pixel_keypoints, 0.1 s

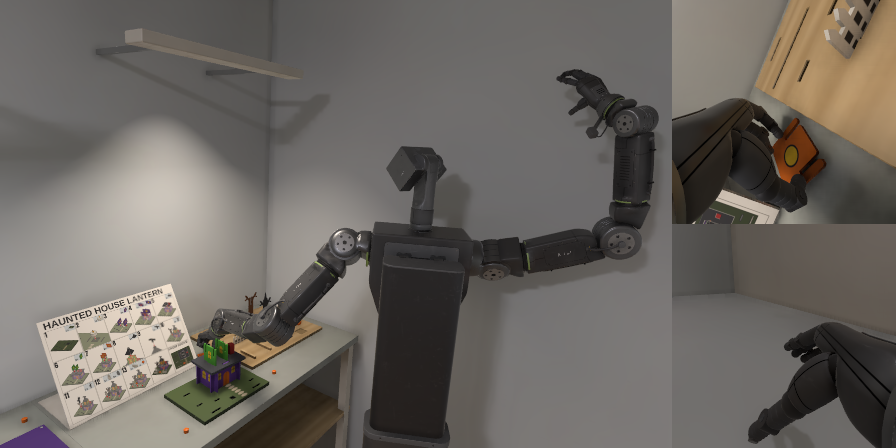R 628 -351 1134, -16 -16 97, -40 -89 -21, 81, tips 13 -10 103, 18 89 104, 3 90 105, -11 90 102, -24 88 86. L -466 476 1514, -26 96 5, 59 20 -78, 31, tips 13 -10 98, 13 -69 98, 5 -37 61, -8 -34 54, -18 -33 49. Base. Camera 818, 6 -98 -21

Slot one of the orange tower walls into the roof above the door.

R762296500i500500500m500500500r500500500l500500500 L380649500374701497368690502t500506499i500495499m500500501r500500501l500500501 B500500500
